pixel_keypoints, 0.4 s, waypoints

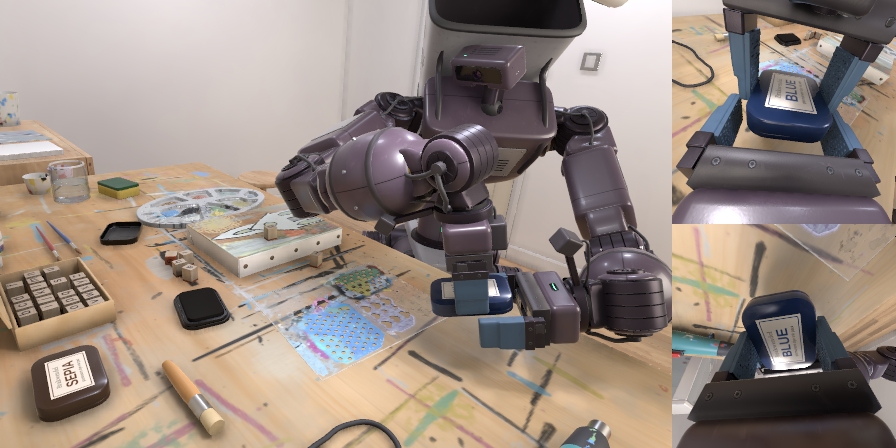R 174 83 560, 17 92 35, 19 -38 91, 70. L 196 113 567, -97 9 22, 17 -37 91, 94. Camera 382, 6 -93 -37

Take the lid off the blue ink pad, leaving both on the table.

R624465500634617508629570492 L743618501642602475650651530
